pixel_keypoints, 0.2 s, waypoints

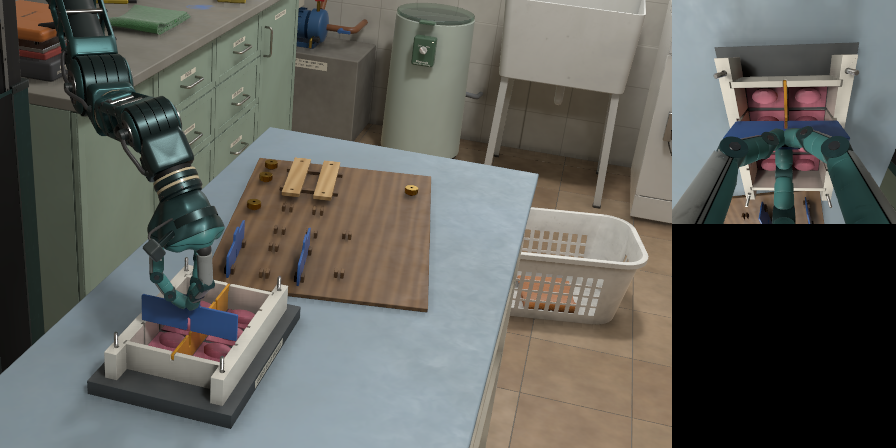R -203 101 1305, -4 89 45, -68 -36 65, 1, tips 0 -6 152, 6 4 152, -11 6 152. Base. Camera 800, 8 -90 -44

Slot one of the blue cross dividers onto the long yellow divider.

R353495500356614502350607499t500514492i485491490m516490490 B500500500
